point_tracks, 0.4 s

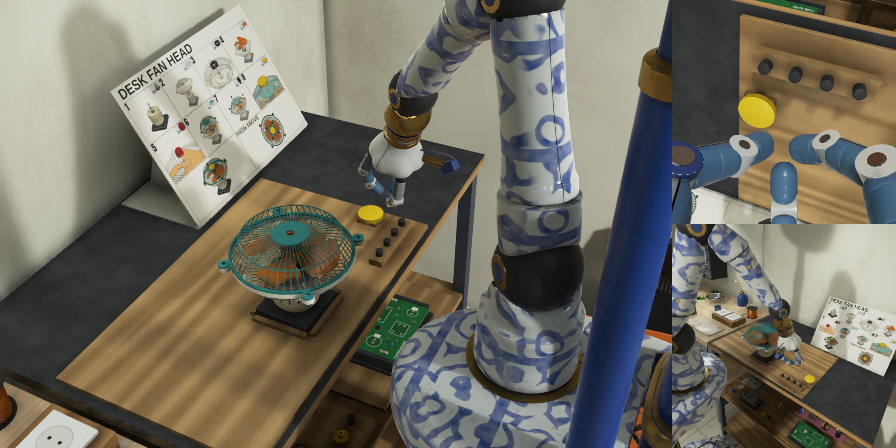R 88 -57 1432, -11 56 82, -74 51 -44, 11, tips 0 -16 145, 11 6 144, -11 6 144. Base. Camera 960, -4 -79 -61
0: (397.4, 146.5, 1.333)
1: (392.0, 185.9, 1.439)
2: (379.2, 194.8, 1.425)
3: (0.000, -0.016, 0.145)
4: (0.011, 0.006, 0.144)
5: (-0.011, 0.006, 0.144)
base: (0.000, 0.000, 0.000)

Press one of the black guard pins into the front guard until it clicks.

0: (398.5, 143.4, 1.391)
1: (402.8, 191.5, 1.484)
2: (387.4, 202.9, 1.461)
3: (0.000, -0.019, 0.146)
4: (0.017, 0.010, 0.146)
5: (-0.017, 0.010, 0.146)
